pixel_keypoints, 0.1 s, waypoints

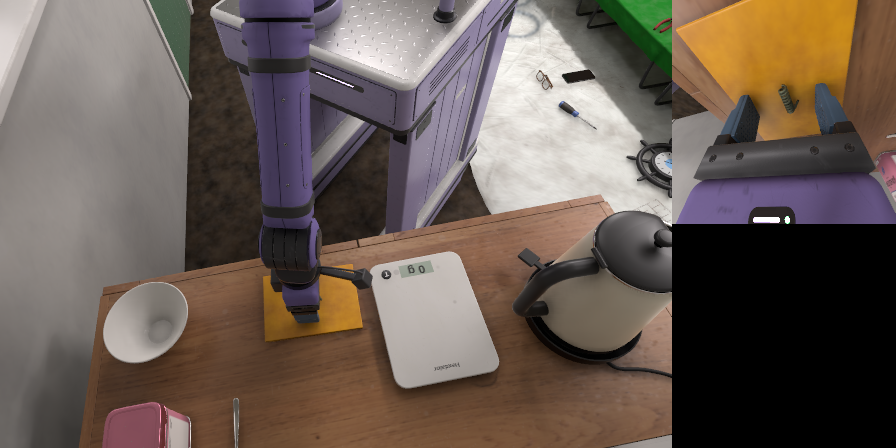R -50 128 749, 7 54 84, 4 84 -54, 70. Camera 713, -7 -54 -84

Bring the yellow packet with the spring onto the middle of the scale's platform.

R455546514471563509461627515
